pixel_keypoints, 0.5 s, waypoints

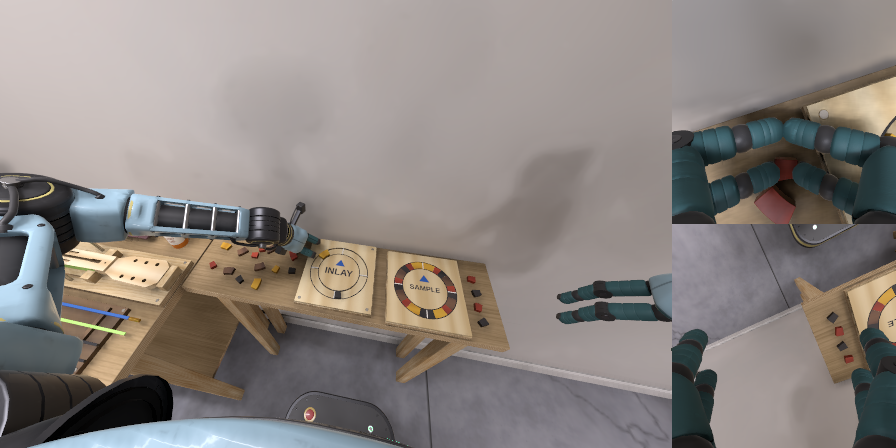R 408 154 317, 0 66 75, -82 -43 38, 112, tips 19 -66 131, 19 66 131, -19 66 131, -19 -66 131. L -93 55 667, 25 22 94, 87 37 -32, 0, tips 18 7 108, 19 -8 109, -19 -10 109, -19 14 109. Base. Camera 547, 0 -66 -75

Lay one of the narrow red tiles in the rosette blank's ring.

R881608499849707499729622499t500500500i500500500m500500500r500500500 L462518413483532426477527427t500499500i500502499m500503498r500497498 B500500500
